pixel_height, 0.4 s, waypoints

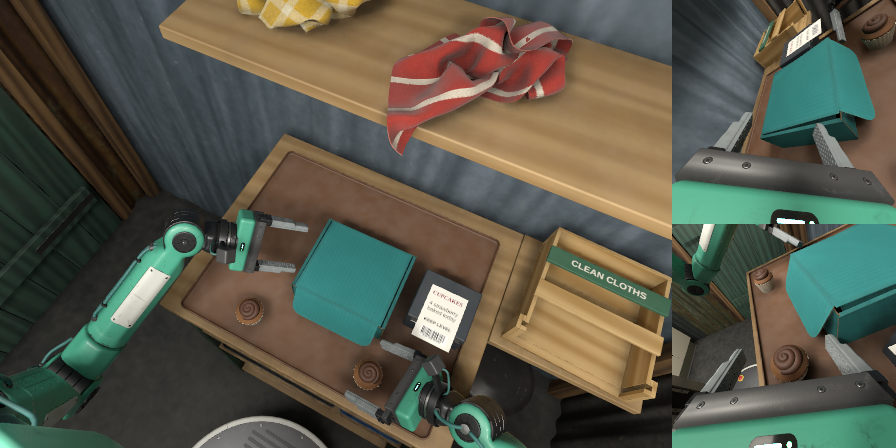R 76 833 136, -74 50 45, 59 16 79, 110. L -70 769 358, 92 38 4, -29 76 -59, 84. Base. Camera 901, 1 88 47, 100 -1 0

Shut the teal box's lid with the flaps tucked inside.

R368370068500500500501 L294247132 B500500500
